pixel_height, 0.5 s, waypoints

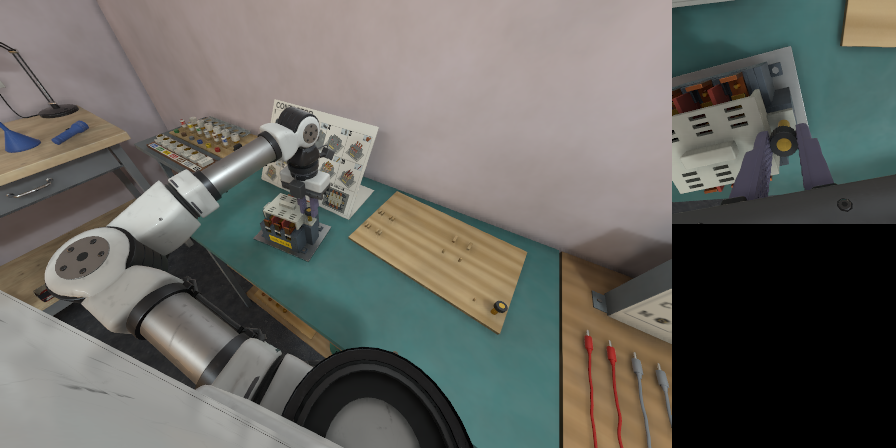R -73 418 440, 0 100 0, 90 0 -44, 24. Base. Head 20 47. Camera 552, 0 73 68, 100 0 0

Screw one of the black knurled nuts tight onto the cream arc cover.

R308209135500637500488 B500500500
